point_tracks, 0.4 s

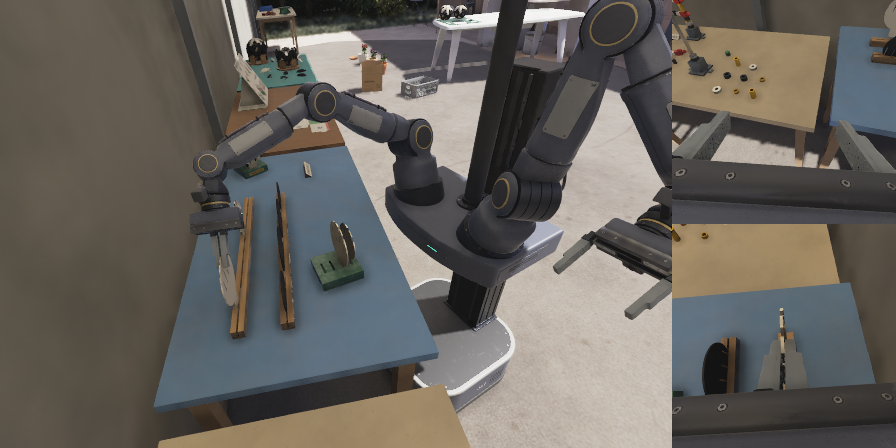R -259 88 762, 16 98 -10, -99 15 -8, 2. L 425 103 551, -76 65 2, -36 -44 82, 110. Base. Camera 694, -7 -79 -61
0: (215.2, 210.2, 0.773)
1: (226.5, 261.0, 0.763)
2: (216.6, 262.5, 0.761)
10: (649.8, 238.1, 0.548)
11: (557.4, 264.0, 0.604)
12: (636.3, 311.6, 0.498)
base: (0.000, 0.000, 0.000)

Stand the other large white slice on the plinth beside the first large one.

0: (212.8, 171.4, 0.724)
1: (225.4, 225.0, 0.713)
2: (215.8, 226.5, 0.711)
10: (649.8, 238.0, 0.548)
11: (557.4, 263.9, 0.604)
12: (636.3, 311.4, 0.498)
